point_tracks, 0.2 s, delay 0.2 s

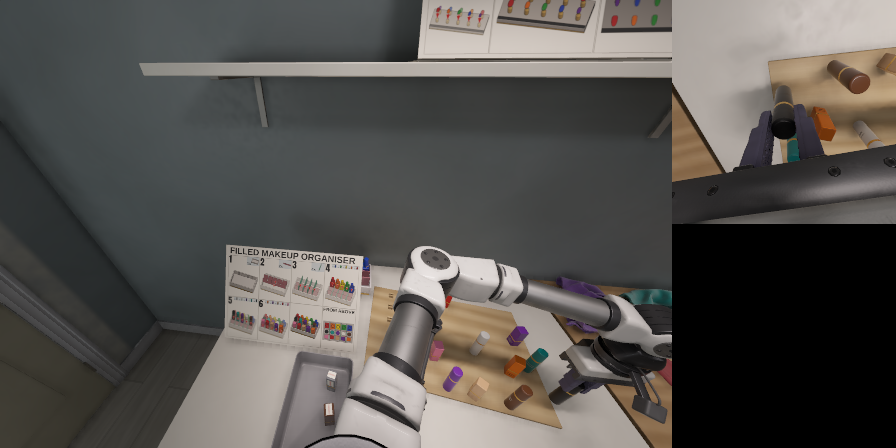R 527 357 495, 1 82 57, -99 -6 10, 22. Base. Camera 712, 0 -82 -57
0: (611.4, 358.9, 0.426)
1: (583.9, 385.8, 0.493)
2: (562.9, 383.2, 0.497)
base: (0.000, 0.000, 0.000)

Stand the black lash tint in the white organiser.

0: (606.9, 319.9, 0.407)
1: (573.1, 352.6, 0.475)
2: (563.4, 352.4, 0.476)
